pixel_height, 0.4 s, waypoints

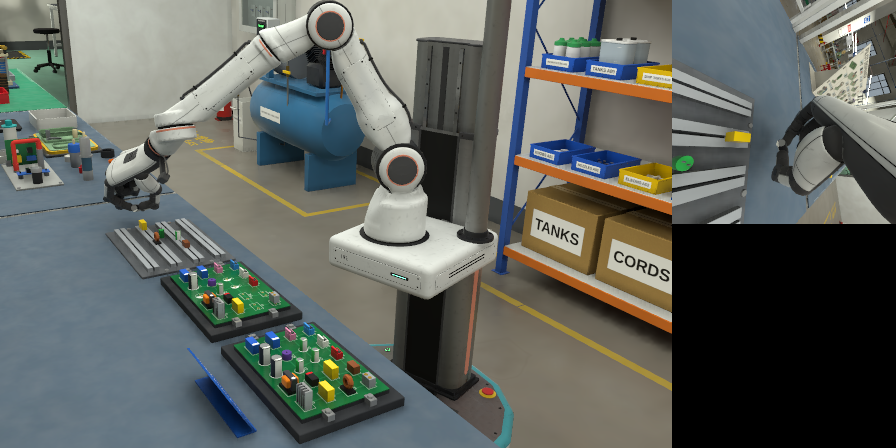R -487 572 1627, 0 88 47, -100 0 1, 3, tips 25 48 154, 26 82 156, 9 64 91, -14 60 81, -31 59 73. Base. Camera 605, 1 35 94, 100 -3 0

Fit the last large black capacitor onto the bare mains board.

R141210032472498501497t501508497i501493497m500500499r499501499l500500499 B500500500
